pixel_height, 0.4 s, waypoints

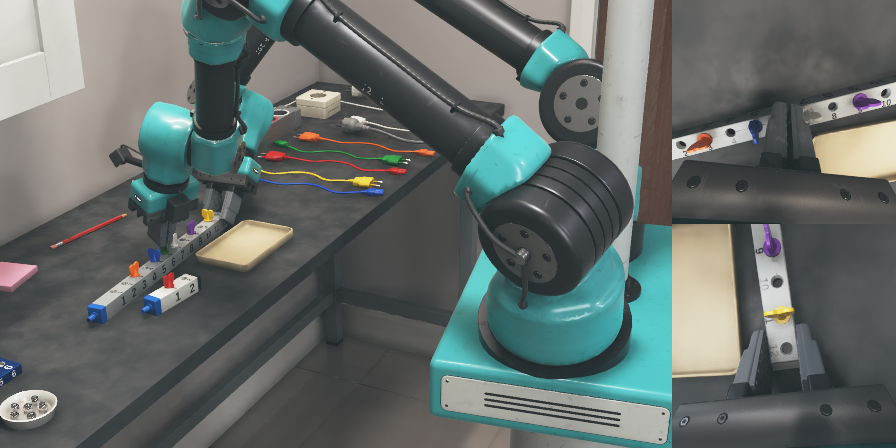R -222 690 1635, -25 78 -58, -92 0 39, 25. L -297 657 1484, -21 95 23, 74 0 68, 2. Camera 714, -1 40 92, 100 3 0

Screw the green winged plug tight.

R218214023500500500475 L160233057499538500498
